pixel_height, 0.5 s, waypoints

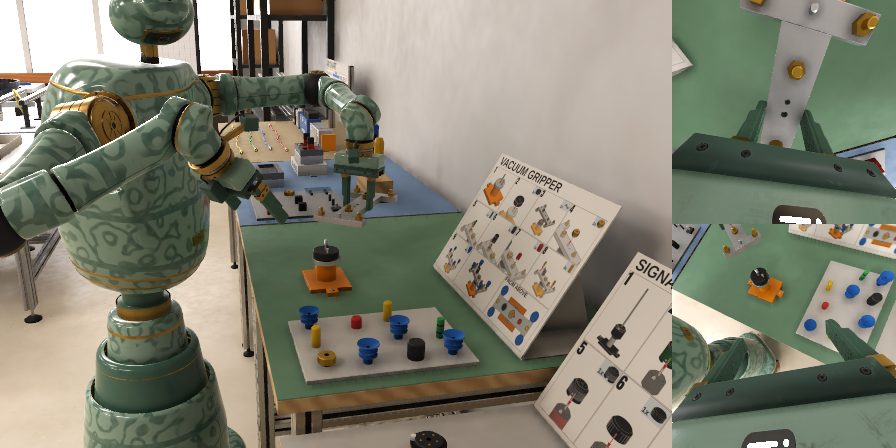R -136 315 1026, 42 76 49, 75 0 -66, 110. L 54 422 1422, -1 100 1, -91 -1 42, 48. Base. Camera 555, 0 32 95, 100 0 0

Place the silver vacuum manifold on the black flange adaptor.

R255208240 L309215151500430500490 B500500500
